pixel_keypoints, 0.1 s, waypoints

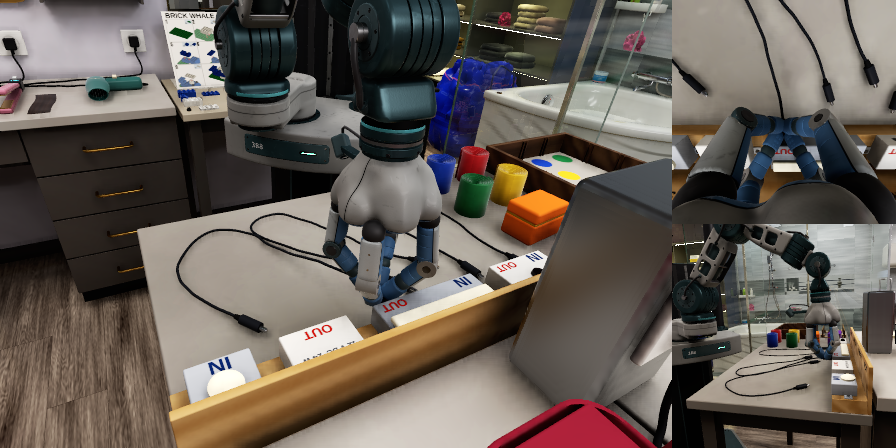R 46 69 467, -3 87 49, 95 18 -25, 6, tips 0 -11 153, 9 0 153, 0 14 156, -15 0 156. Base. Camera 360, 5 -85 -53

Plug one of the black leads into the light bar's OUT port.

R549435492526576497553584494t500499500i501500500m500501500r500500500 B500500500
